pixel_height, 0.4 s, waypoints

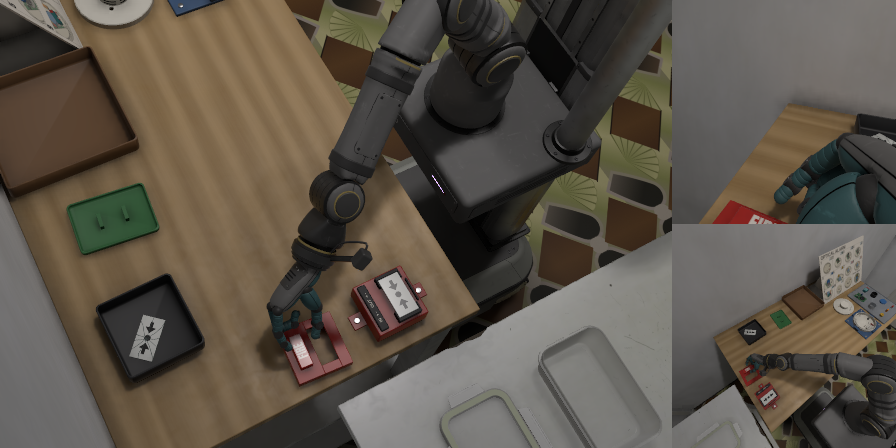R 66 1182 382, 28 76 -58, -90 0 -43, 18, tips 12 18 104, 13 61 106, 5 37 62. Base. Camera 1232, 9 90 43, 100 -10 0

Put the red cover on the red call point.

R299347028500502500500t501500500i500500500m500500499 B500500500
